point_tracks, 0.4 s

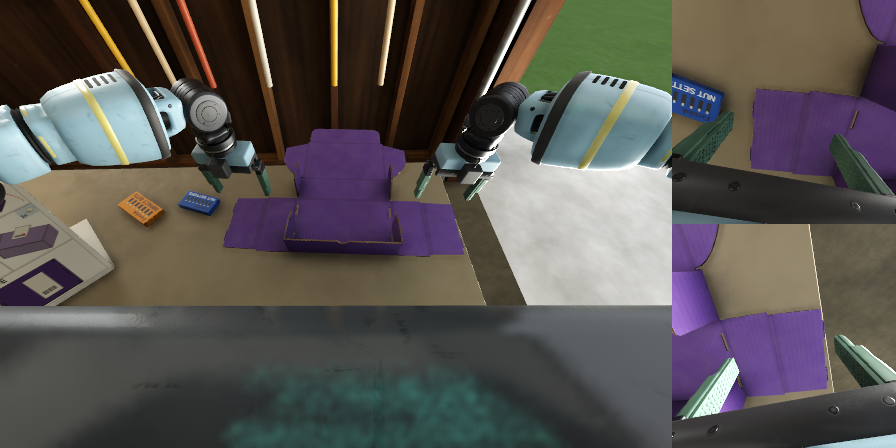R 248 -72 601, -9 56 83, 100 4 9, 110. L -221 -85 615, 5 56 83, 99 8 -12, 110. Base. Head 0 56. Camera 1399, 0 -56 -83
0: (469.7, 150.9, 0.502)
1: (415.3, 190.4, 0.595)
2: (469.5, 193.1, 0.606)
10: (220.1, 146.3, 0.516)
11: (267.9, 188.8, 0.607)
12: (215.5, 185.5, 0.622)
base: (0.000, 0.000, 0.000)
head: (-0.001, 0.977)

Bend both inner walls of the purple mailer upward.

0: (463.9, 170.5, 0.533)
1: (413.6, 207.1, 0.623)
2: (463.8, 206.0, 0.641)
10: (224.3, 165.3, 0.545)
11: (268.5, 204.9, 0.634)
12: (219.9, 198.1, 0.655)
head: (0.000, 0.977)
